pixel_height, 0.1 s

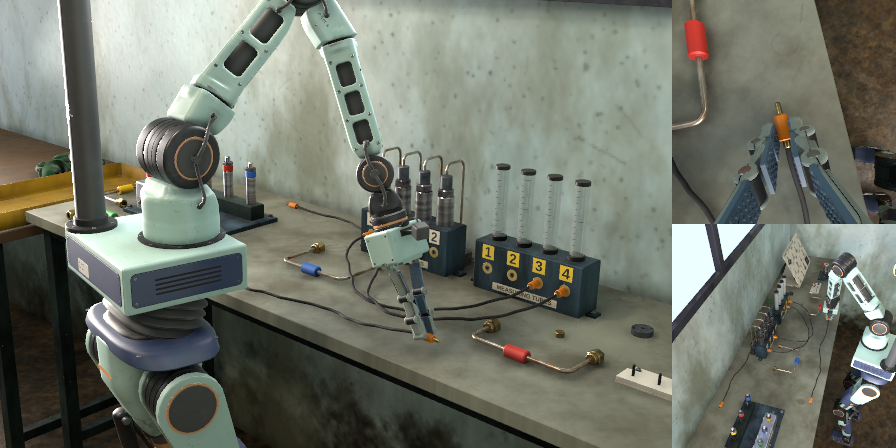R 156 651 1468, 30 92 -26, -67 1 -75, 13. Base. Camera 700, 0 30 95, 100 -1 0

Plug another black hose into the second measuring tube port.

R425306081500485500487 B500500500
